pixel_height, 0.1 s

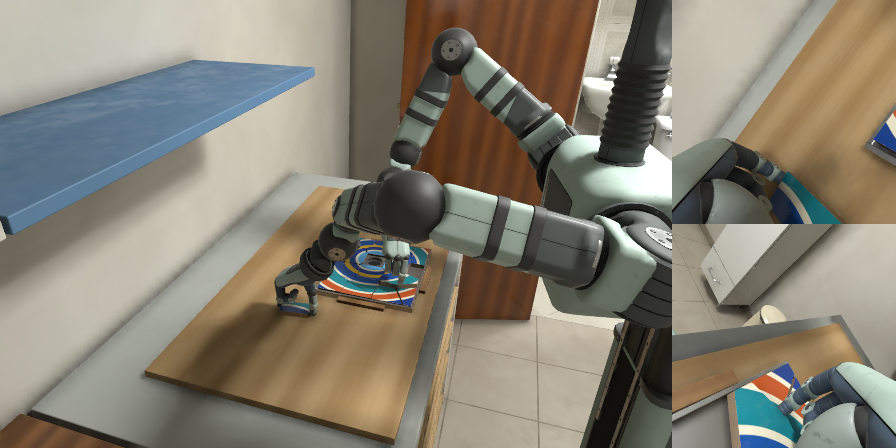R 133 597 912, 0 100 0, -1 0 -100, 27, tips 13 12 105, 12 65 105, 6 38 53, -9 36 47. L -80 610 828, 0 100 0, 92 0 -39, 40, tips 13 -3 105, 13 -75 106, 6 -37 60, -8 -34 53. Base. Camera 639, 0 46 89, 100 0 0

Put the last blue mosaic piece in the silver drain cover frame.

R397276041500500500485t501515497i502485497m500500501r500500500 L295305029500500500485t500486500i501513500m500500497r500500499 B500500500
